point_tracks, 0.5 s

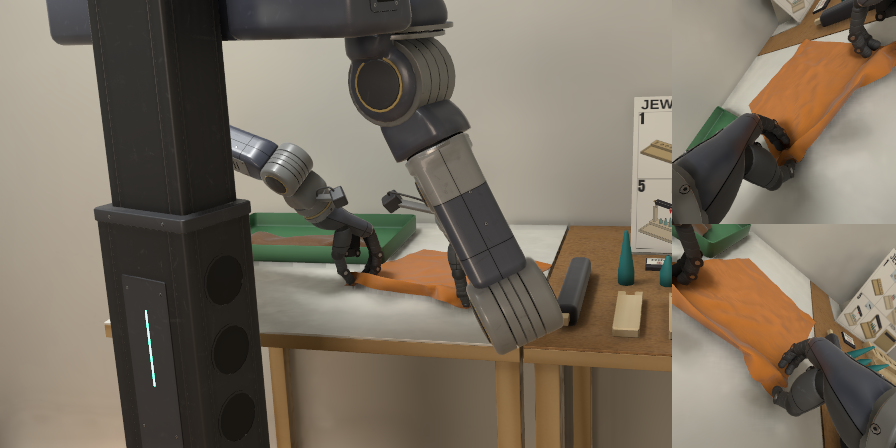R 214 114 1528, 7 97 24, 53 -24 82, 28, tips 16 30 122, 23 75 125, 6 71 124, -10 40 63, -21 39 57. L 35 91 1674, 7 97 24, -80 20 -56, 24, tips 16 -33 122, 23 -75 124, 6 -71 124, -10 -40 63, -21 -39 57. Base. Camera 1281, -7 -97 -24
0: (467.4, 221.7, 1.500)
1: (464.0, 299.7, 1.509)
2: (476.4, 290.6, 1.548)
3: (0.016, 0.030, 0.122)
4: (0.023, 0.075, 0.125)
5: (0.006, 0.071, 0.124)
6: (-0.010, 0.040, 0.063)
7: (-0.021, 0.039, 0.057)
10: (350.5, 208.2, 1.645)
11: (345.0, 278.3, 1.662)
12: (365.2, 272.5, 1.686)
13: (0.016, -0.033, 0.122)
14: (0.023, -0.075, 0.124)
15: (0.006, -0.071, 0.124)
16: (-0.010, -0.040, 0.063)
17: (-0.021, -0.039, 0.057)
base: (0.000, 0.000, 0.000)

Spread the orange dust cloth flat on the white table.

0: (467.0, 223.3, 1.496)
1: (464.1, 301.2, 1.506)
2: (475.6, 292.9, 1.542)
3: (0.015, 0.031, 0.123)
4: (0.023, 0.071, 0.125)
5: (0.006, 0.067, 0.124)
6: (-0.010, 0.040, 0.059)
7: (-0.021, 0.041, 0.053)
10: (347.8, 209.1, 1.642)
11: (342.0, 279.4, 1.658)
12: (362.6, 273.5, 1.683)
13: (0.015, -0.031, 0.123)
14: (0.023, -0.072, 0.125)
15: (0.006, -0.069, 0.124)
16: (-0.010, -0.040, 0.060)
17: (-0.021, -0.040, 0.054)
